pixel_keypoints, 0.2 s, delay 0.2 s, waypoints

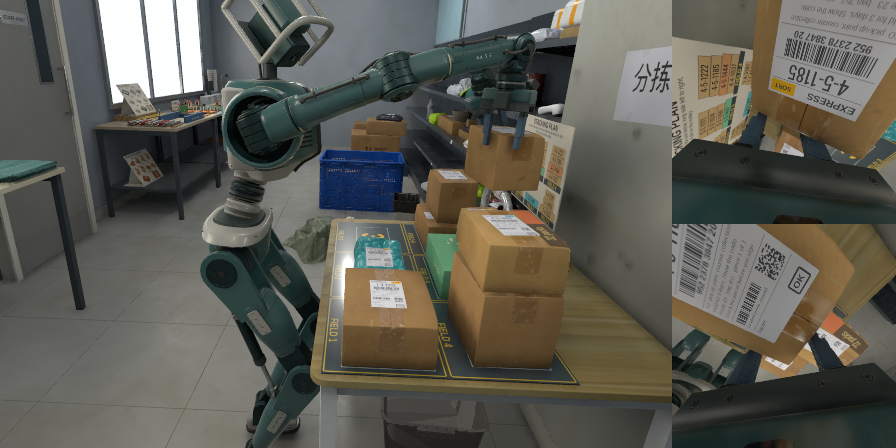R 394 -195 1042, -5 95 31, 74 24 -62, 63. L 445 -250 1221, 34 86 38, -93 35 4, 44. Base. Camera 1307, 3 -94 -34

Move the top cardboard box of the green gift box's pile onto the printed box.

R670296507646371506676377512 L648302492645372492670358492 B499417500
